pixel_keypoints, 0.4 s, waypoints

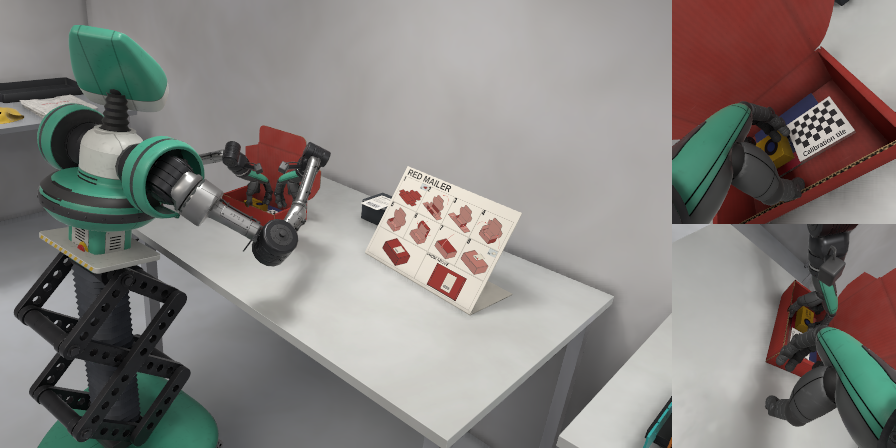R -148 -53 1813, -7 90 42, -66 -36 66, 40, tips 15 19 124, 24 74 125, 6 74 125, -10 40 66, -22 39 60. L -263 -69 2010, -6 91 42, -62 29 -73, 56, tips 15 -12 124, 24 -83 125, 6 -83 126, -10 -40 66, -21 -39 59. Base. Camera 858, 6 -91 -42

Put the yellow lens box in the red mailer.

R452417500t500500500i500500500m500500500r500500500l500501500 L417422491408477489426466493t500503500i500500500m500500500r500500500l500500500 B500500500
